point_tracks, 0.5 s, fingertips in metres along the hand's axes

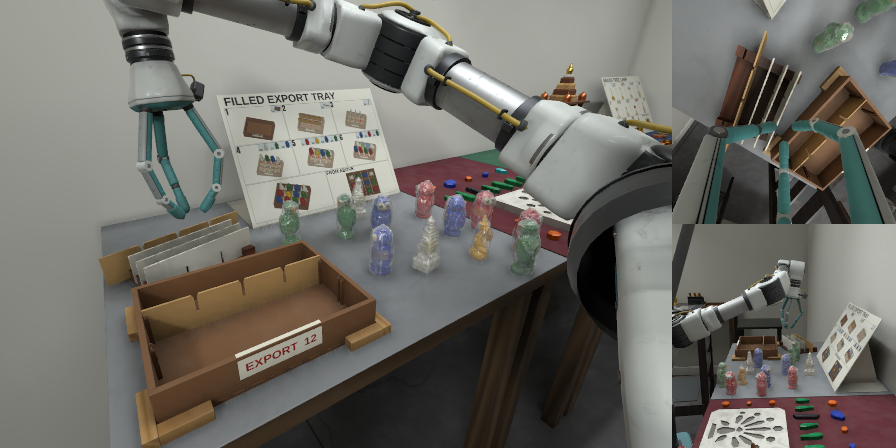R -224 -25 529, 12 95 30, 68 14 -72, 27, tips 0 -19 199, 18 10 199, -18 10 199. Base. Camera 320, -1 -91 -41
0: (167.6, 125.6, 0.493)
1: (182.7, 204.9, 0.546)
2: (194.2, 208.2, 0.512)
3 thumb: (0.000, -0.019, 0.199)
4 index: (0.018, 0.010, 0.199)
5 middle: (-0.018, 0.010, 0.199)
base: (0.000, 0.000, 0.000)

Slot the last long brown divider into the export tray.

0: (152.1, 146.6, 0.560)
1: (166.4, 215.1, 0.614)
2: (179.0, 218.1, 0.584)
5 middle: (-0.017, 0.010, 0.199)
